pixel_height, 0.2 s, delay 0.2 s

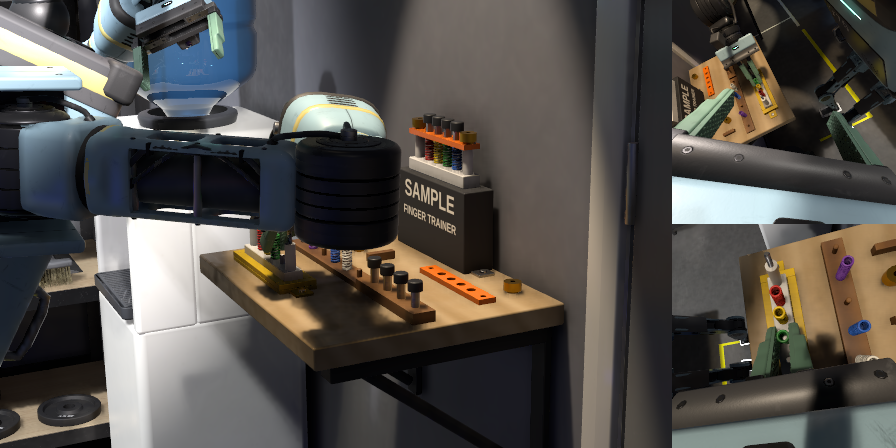R -89 393 1418, -27 79 56, 90 0 43, 13. L -228 183 1614, 14 61 -78, -91 38 14, 110. Camera 443, -1 25 97, 100 2 0

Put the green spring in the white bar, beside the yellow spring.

R274239049500500500511 L179064260
